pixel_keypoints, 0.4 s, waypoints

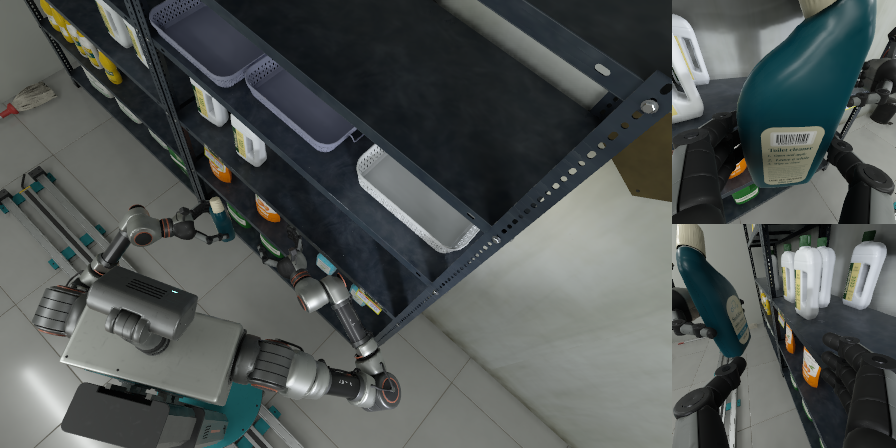R -190 53 1429, -52 -68 52, 86 -42 30, 87, tips 0 -54 145, 23 52 147, 0 51 147, -23 51 147. L -370 -9 1437, 88 -13 45, 31 88 -36, 85, tips 0 54 145, 23 -47 147, 0 -49 147, -23 -48 147. Base. Camera 1465, 11 -41 -91

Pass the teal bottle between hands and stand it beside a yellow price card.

R457565499424535498456512500t500499500i500500500m500500500r500500500 L346502499388513501382476497t500466497i500518499m500519499r500519499 B444400395
